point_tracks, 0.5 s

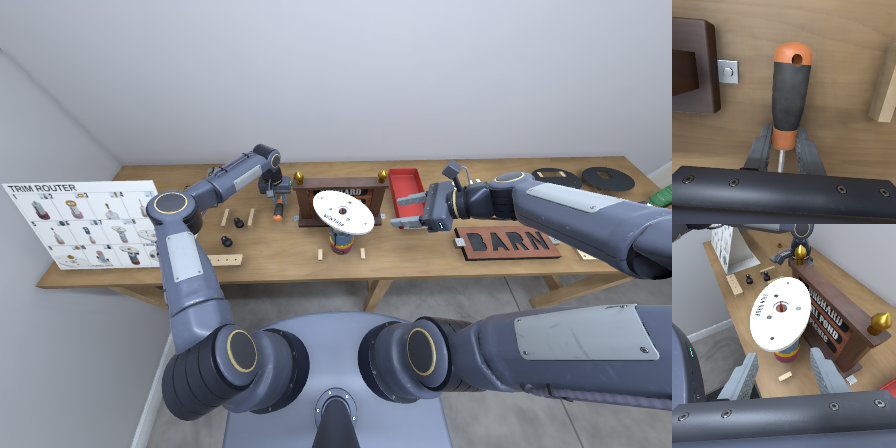R 160 -31 562, -73 9 68, 38 -77 51, 60. L -223 -89 899, 0 56 83, -100 1 -1, 26. Base. Head -3 56. Camera 728, 0 -55 -83
0: (450.4, 203.6, 0.481)
1: (394.9, 223.0, 0.542)
2: (402.3, 199.3, 0.582)
10: (272.7, 179.4, 0.800)
11: (273.7, 200.9, 0.899)
12: (285.3, 200.8, 0.900)
base: (0.000, 0.000, 0.000)
head: (-0.056, 0.983)

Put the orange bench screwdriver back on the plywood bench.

0: (450.2, 203.4, 0.481)
1: (394.8, 223.0, 0.542)
2: (402.1, 199.3, 0.582)
10: (273.4, 181.8, 0.810)
11: (277.6, 202.8, 0.910)
12: (282.6, 202.7, 0.910)
